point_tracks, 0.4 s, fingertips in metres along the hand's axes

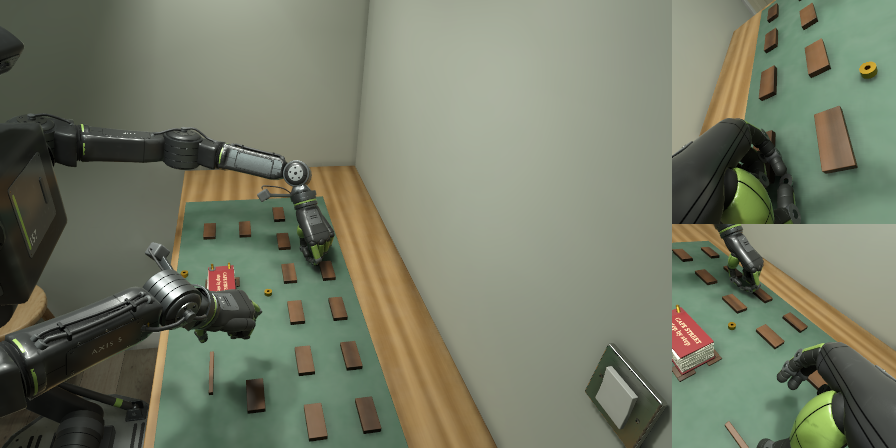R -202 187 876, -26 63 73, 80 -28 53, 60, tips 15 9 124, 24 84 125, 6 85 125, -10 40 66, -21 39 59. L -67 94 1240, -6 84 53, -52 -48 71, 2, tips 18 -34 106, 19 -59 108, 6 -43 66, -10 -41 59, -21 -40 53. Base. Camera 1587, 6 -84 -53
0: (229.1, 291.6, 0.788)
1: (201.5, 335.8, 0.855)
2: (242.7, 318.3, 0.897)
3 thumb: (0.015, 0.009, 0.124)
4 index: (0.024, 0.084, 0.125)
5 middle: (0.006, 0.085, 0.125)
6 ring: (-0.010, 0.040, 0.066)
7 little: (-0.021, 0.039, 0.059)
10: (310.5, 220.2, 1.176)
11: (306.8, 257.7, 1.247)
12: (311.0, 262.4, 1.232)
13 thumb: (0.018, -0.034, 0.106)
14 index: (0.019, -0.059, 0.108)
15 middle: (0.006, -0.043, 0.066)
16 ring: (-0.010, -0.041, 0.059)
17 little: (-0.021, -0.040, 0.053)
base: (0.000, 0.000, 0.000)

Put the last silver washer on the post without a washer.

0: (229.0, 291.5, 0.788)
1: (201.4, 335.9, 0.854)
2: (242.6, 318.3, 0.896)
3 thumb: (0.015, 0.010, 0.124)
4 index: (0.024, 0.083, 0.125)
5 middle: (0.006, 0.084, 0.125)
6 ring: (-0.010, 0.041, 0.065)
10: (289.0, 214.4, 1.136)
11: (286.5, 253.6, 1.208)
12: (290.6, 257.8, 1.195)
13 thumb: (0.018, -0.035, 0.106)
14 index: (0.018, -0.056, 0.106)
15 middle: (0.006, -0.044, 0.067)
16 ring: (-0.010, -0.042, 0.059)
17 little: (-0.021, -0.040, 0.054)
